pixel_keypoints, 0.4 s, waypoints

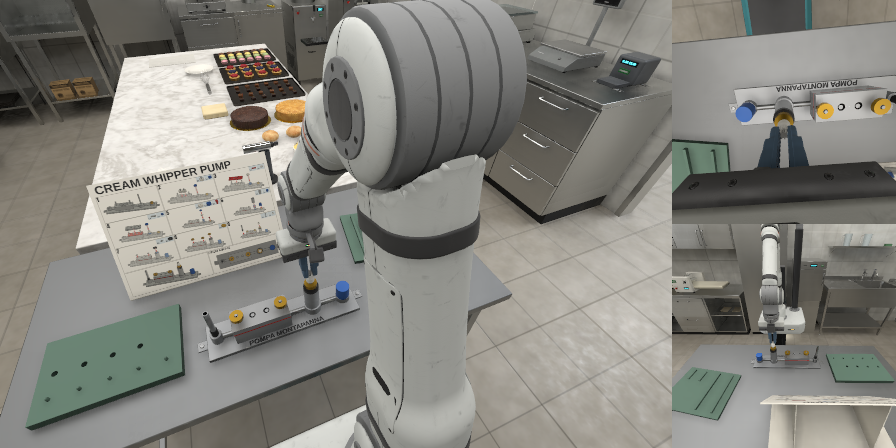R -58 101 709, 0 73 69, -93 26 -27, 9. Base. Camera 715, 0 -73 -68

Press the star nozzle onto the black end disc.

R469511505477566503468570507 B500500500
